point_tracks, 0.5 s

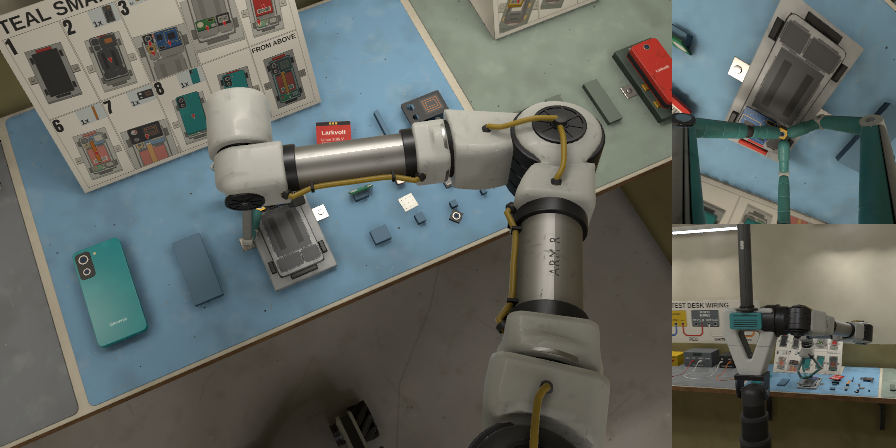R -124 -18 1072, -3 35 94, -91 38 -16, 10, tips 0 -12 166, 10 6 167, -10 5 167. Base. Camera 993, -1 -36 -93
0: (251.4, 181.8, 0.959)
1: (266.9, 208.1, 1.075)
2: (249.7, 215.2, 1.070)
3: (0.000, -0.012, 0.166)
4: (0.010, 0.006, 0.167)
5: (-0.010, 0.005, 0.167)
base: (0.000, 0.000, 0.000)

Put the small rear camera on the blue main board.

0: (251.0, 179.8, 0.955)
1: (267.4, 206.2, 1.070)
2: (248.4, 214.0, 1.064)
3: (0.000, -0.013, 0.166)
4: (0.011, 0.006, 0.167)
5: (-0.011, 0.005, 0.167)
